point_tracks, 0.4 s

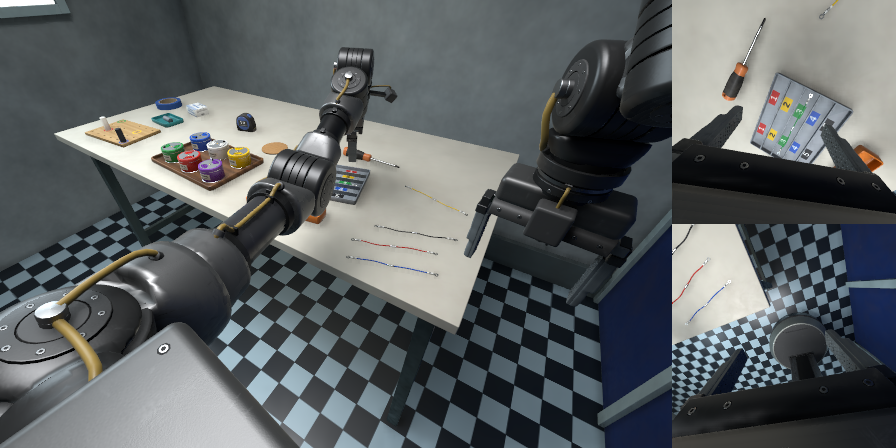R 229 55 372, 0 77 64, 77 41 -49, 110. L 51 -225 818, 4 55 83, -13 83 -54, 110. Camera 484, 0 -77 -64
0: (567.0, 185.4, 0.295)
1: (467.8, 244.3, 0.404)
2: (580.7, 295.0, 0.340)
10: (354.2, 102.1, 0.718)
11: (351.3, 157.9, 0.783)
12: (356.0, 125.5, 0.853)

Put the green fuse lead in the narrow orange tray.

0: (566.8, 185.3, 0.295)
1: (467.7, 244.2, 0.404)
2: (580.5, 294.8, 0.340)
10: (355.3, 102.3, 0.722)
11: (349.2, 158.9, 0.774)
12: (360.5, 131.2, 0.853)
